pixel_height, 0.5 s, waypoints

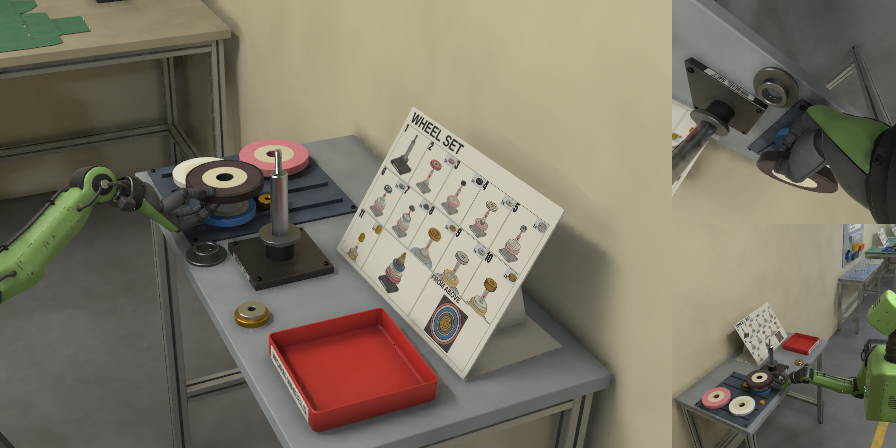R -220 853 1546, 89 -17 42, 11 98 16, 12, tips 14 33 124, 19 60 125, 3 62 125, -13 63 121. Base. Camera 930, 1 50 86, 100 -2 0

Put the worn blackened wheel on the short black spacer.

R208197078490503506505t500497500i500504500m500503500r500503500 B500500500
